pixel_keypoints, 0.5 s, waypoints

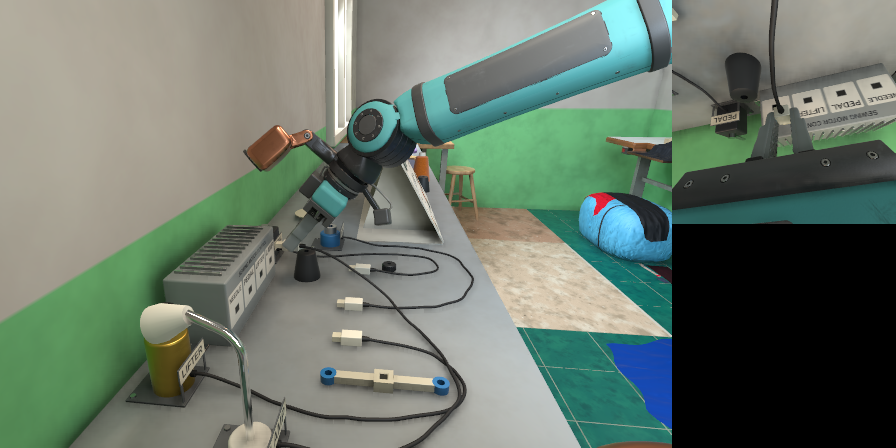R -71 27 655, -63 71 32, -12 32 -94, 17. Camera 325, 0 -95 -32

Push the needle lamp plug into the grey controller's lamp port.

R496471537454543524452549549
